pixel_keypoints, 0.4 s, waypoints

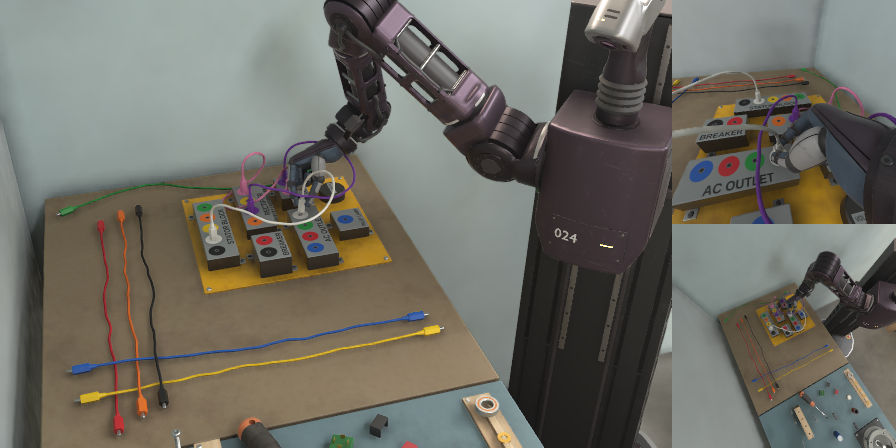R -60 -42 1480, -12 99 -11, -97 -9 22, 1, tips 12 29 104, 14 49 105, 6 38 53, -9 36 47, -18 35 42. Base. Camera 829, -1 -84 -55

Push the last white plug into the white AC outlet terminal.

R472367501471466500457464501t503517494i502484493m500500500r500500500l501499501 B500500500
